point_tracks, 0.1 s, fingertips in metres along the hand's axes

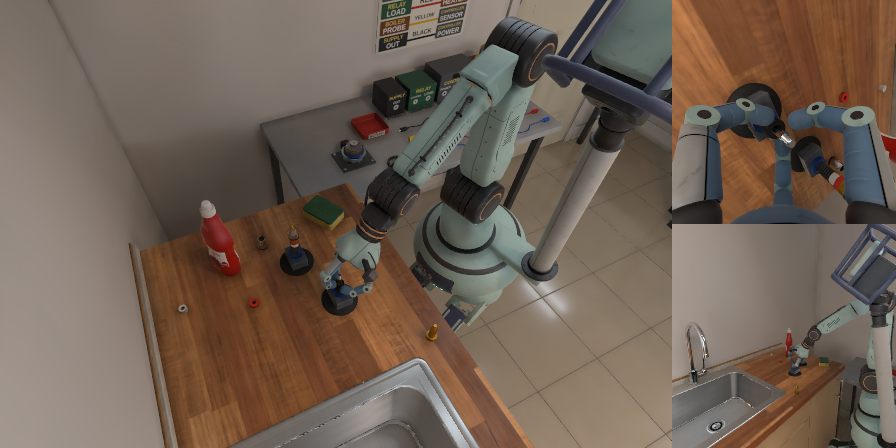R -3 136 893, -45 77 45, -84 -53 7, 19, tips 0 -20 132, 12 7 130, -18 9 133. Base. Camera 834, 0 -65 -76
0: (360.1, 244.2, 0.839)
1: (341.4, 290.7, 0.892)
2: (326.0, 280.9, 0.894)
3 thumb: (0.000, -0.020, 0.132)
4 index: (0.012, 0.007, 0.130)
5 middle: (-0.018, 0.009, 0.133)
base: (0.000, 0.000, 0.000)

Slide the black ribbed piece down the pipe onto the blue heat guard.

0: (360.1, 244.2, 0.839)
1: (338.4, 288.9, 0.892)
2: (329.0, 282.7, 0.894)
3 thumb: (0.000, -0.016, 0.130)
4 index: (0.012, 0.006, 0.130)
5 middle: (-0.012, 0.004, 0.130)
